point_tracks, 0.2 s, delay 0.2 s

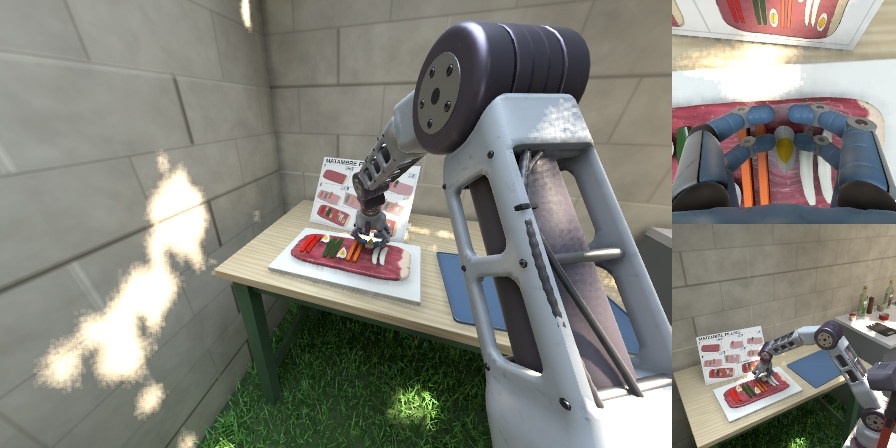R 123 57 777, 13 66 74, 94 16 -30, 12, tips 18 -17 129, 18 12 128, -18 18 130, -18 -18 130. Base. Camera 460, 0 -89 -46
0: (370.0, 215.7, 0.689)
1: (365.8, 238.6, 0.782)
2: (374.9, 240.3, 0.772)
3: (0.018, -0.017, 0.129)
4: (0.018, 0.012, 0.128)
5: (-0.018, 0.018, 0.130)
6: (-0.018, -0.018, 0.130)
base: (0.000, 0.000, 0.000)

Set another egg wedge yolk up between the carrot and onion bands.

0: (370.0, 215.6, 0.689)
1: (363.0, 238.1, 0.785)
2: (377.8, 240.8, 0.769)
3: (0.018, -0.024, 0.131)
4: (0.018, 0.023, 0.131)
5: (-0.018, 0.025, 0.131)
6: (-0.018, -0.025, 0.131)
